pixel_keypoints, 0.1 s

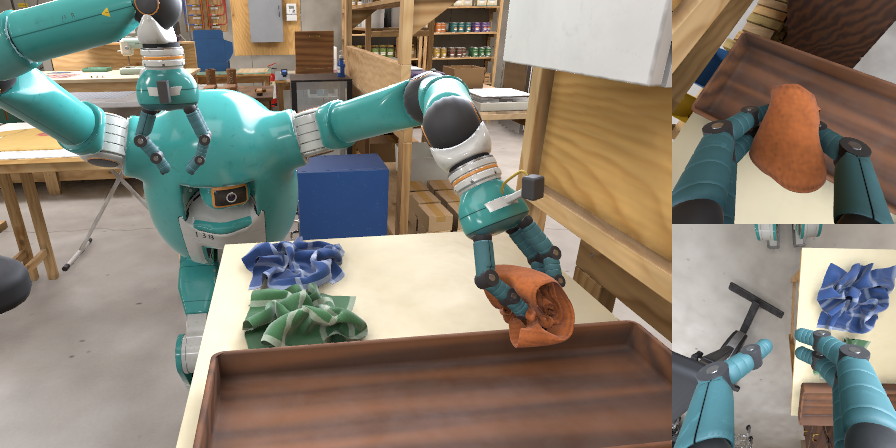R -253 -97 772, 1 92 39, 98 -8 16, 24, tips 0 -22 145, 12 20 146, -12 20 146. L 231 88 568, 36 91 -18, -87 26 -42, 22, tips 0 22 145, 12 -16 146, -12 -18 146. Base. Camera 1219, -1 -92 -39

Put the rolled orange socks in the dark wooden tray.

R332294500326410500359407500t500500500i500500500m500500500 L677513474705666464732651452t500499501i500501499m500501500 B500500500
